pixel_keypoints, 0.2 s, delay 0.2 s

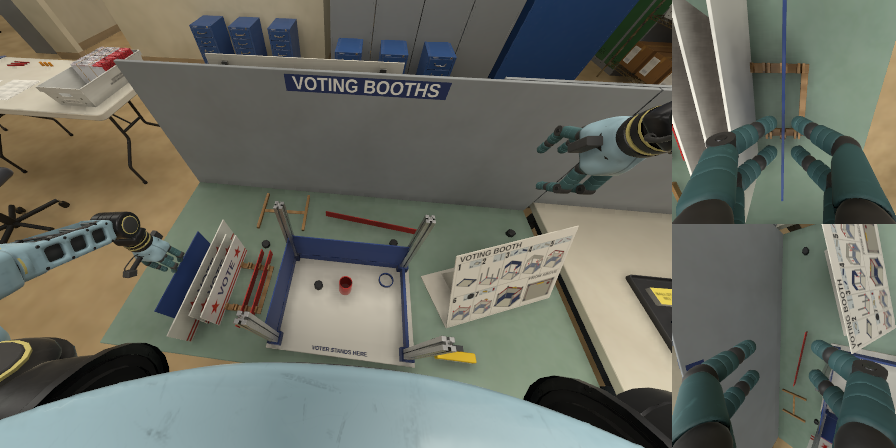R 425 -112 437, 11 4 99, -6 100 -4, 56, tips 19 -37 131, 19 36 131, -19 36 131, -19 -36 131. L -529 128 720, 0 56 83, -99 -9 6, 14, tips 19 15 131, 19 -15 131, -19 -15 131, -19 16 131. Base. Camera 842, 0 -56 -83

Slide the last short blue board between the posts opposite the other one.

R788376500716383500715444500t500499500i500500500m500500500r500499500 L313533512334558510341559511t500500500i500499499m500500500r500501500 B500500500
